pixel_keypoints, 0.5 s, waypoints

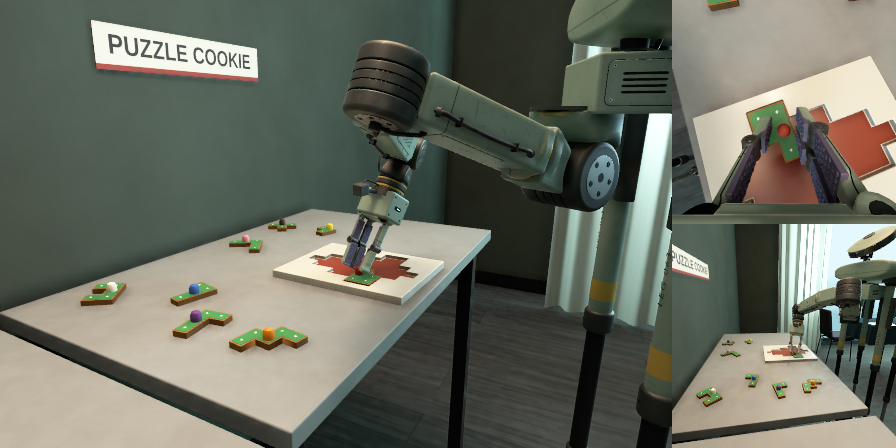R 47 74 918, -39 92 -9, -62 -19 76, 30. Base. Camera 336, 0 -97 -24

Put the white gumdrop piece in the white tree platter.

R541457492525542495511535491
